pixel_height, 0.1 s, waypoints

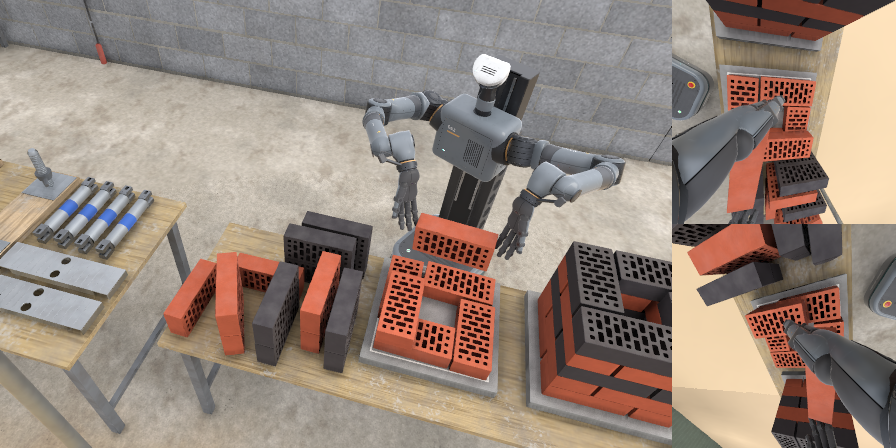R 291 992 1016, 35 11 -93, -6 99 9, 28, tips 58 103 74, 33 142 97, 6 153 101, -22 148 92. L 520 998 922, -83 27 -49, -29 -96 -4, 28, tips 58 -103 74, 33 -143 97, 6 -153 101, -23 -150 89. Base. Camera 1455, 3 72 69, 100 -5 0

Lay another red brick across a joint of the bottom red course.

R422209475495504487499t500500500i500500500m500500500r504469526 L492233469506493512499t500500499i500500500m500501500r504531528 B501500502
